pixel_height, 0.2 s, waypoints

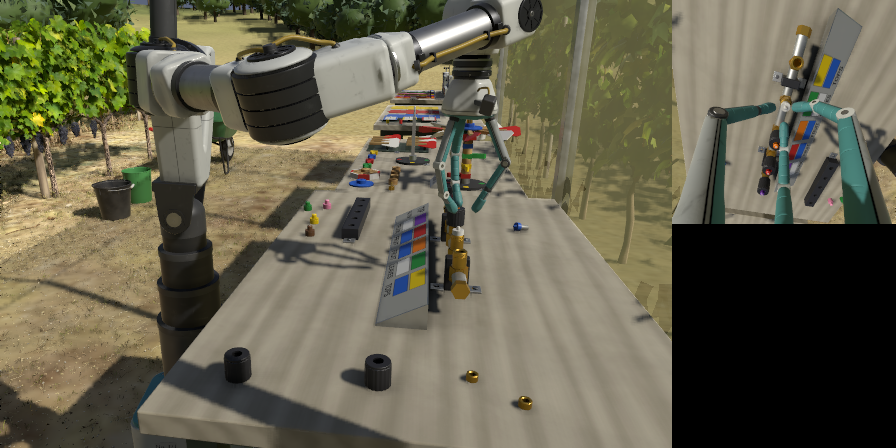R 210 247 850, 1 100 0, -90 1 43, 29, tips 0 -21 199, 18 10 199, -18 11 199. Base. Camera 387, 0 31 95, 100 0 0

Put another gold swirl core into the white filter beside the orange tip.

R468200155500498501501t500500500i500500500m500500500 B500501500
